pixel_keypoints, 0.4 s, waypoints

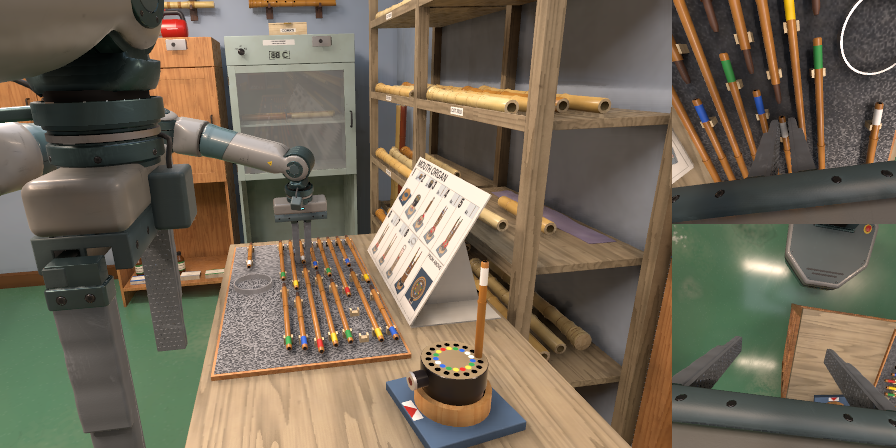R -133 118 332, 3 95 31, -14 -30 94, 128. L -87 86 1207, 1 88 47, -99 8 -12, 14. Base. Camera 489, -3 -95 -31

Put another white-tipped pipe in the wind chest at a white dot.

R288507500 L464488501463548502470547500 B500500500
